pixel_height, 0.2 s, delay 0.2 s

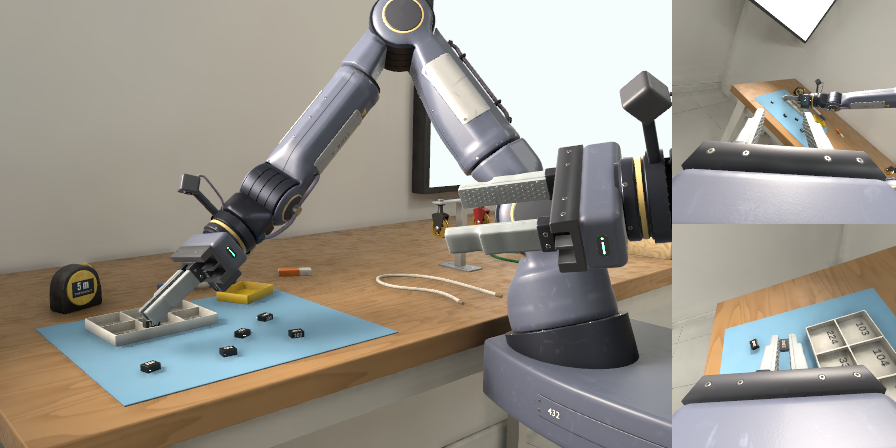R -225 232 799, -61 59 -53, -54 17 82, 13. L 112 79 555, -89 17 42, 31 -45 84, 55. Camera 280, 0 15 99, 100 0 0

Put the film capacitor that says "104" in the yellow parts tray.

R165297062476518478496 L404229183522495478475
